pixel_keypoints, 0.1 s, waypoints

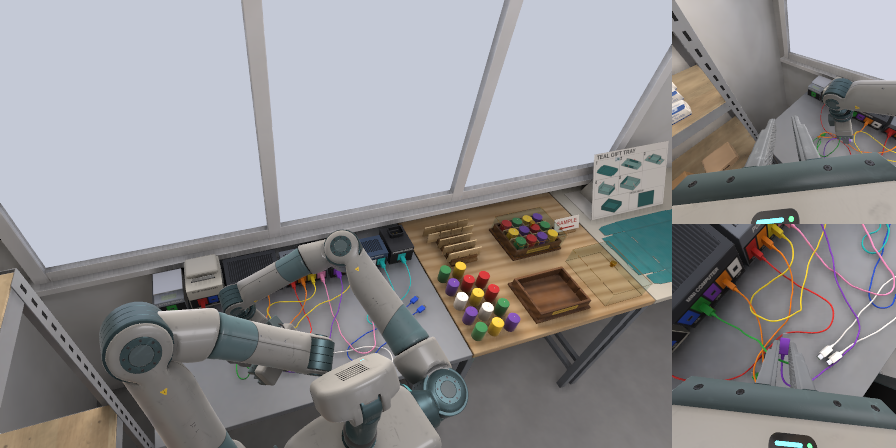R -234 340 1423, 20 49 85, 74 49 -46, 17. L -239 303 1024, -77 16 62, 40 -64 65, 30. Base. Camera 1348, 3 -71 -71

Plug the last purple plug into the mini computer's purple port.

R415634499426648497430654502 L433690500 B500500500
